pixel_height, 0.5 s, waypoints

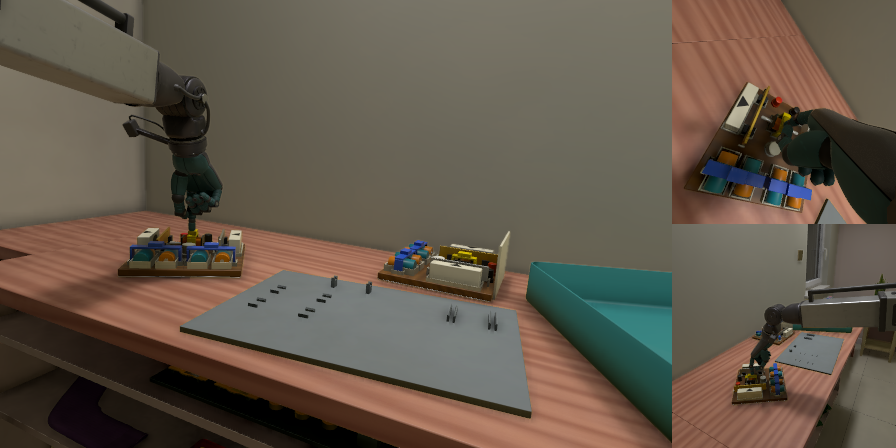R -270 161 781, 0 95 -32, 9 31 95, 0, tips 33 78 94, 28 109 116, 5 29 74, -8 26 69, -19 29 64. Base. Camera 244, 1 18 98, 100 -6 0

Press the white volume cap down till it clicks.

R183217098495500499500t500500500i501501499m500500500r500500499l501500500 B500500500
